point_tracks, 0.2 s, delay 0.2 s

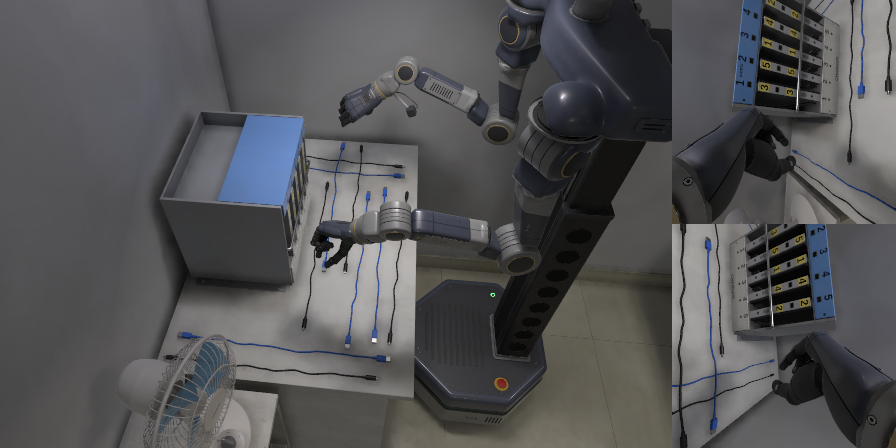R 39 -307 1542, -36 24 90, -78 45 -43, 9, tips 15 30 124, 15 63 126, 6 43 74, -9 40 66, -21 39 59. L -28 81 1218, -44 77 46, 61 63 -47, 8, tips 15 -30 124, 15 -63 125, 6 -44 74, -10 -40 66, -22 -39 60. Base. Camera 1234, -2 -64 -77
0: (364.3, 102.9, 1.433)
1: (351.6, 119.1, 1.548)
2: (344.3, 122.6, 1.536)
3: (0.015, 0.030, 0.124)
4: (0.015, 0.063, 0.126)
5: (0.006, 0.043, 0.074)
6: (-0.009, 0.040, 0.066)
7: (-0.021, 0.039, 0.059)
10: (345.7, 217.7, 1.162)
11: (326.7, 260.9, 1.211)
12: (319.5, 253.0, 1.224)
13: (0.015, -0.030, 0.124)
14: (0.015, -0.063, 0.125)
15: (0.006, -0.044, 0.074)
16: (-0.010, -0.040, 0.066)
17: (-0.022, -0.039, 0.060)
base: (0.000, 0.000, 0.000)

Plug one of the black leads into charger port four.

0: (356.0, 103.6, 1.505)
1: (349.9, 117.8, 1.624)
2: (341.6, 119.9, 1.616)
4: (0.016, 0.063, 0.125)
5: (0.006, 0.043, 0.075)
10: (327.1, 205.2, 1.239)
11: (316.8, 249.9, 1.281)
12: (307.6, 244.4, 1.291)
14: (0.015, -0.064, 0.125)
17: (-0.021, -0.039, 0.059)
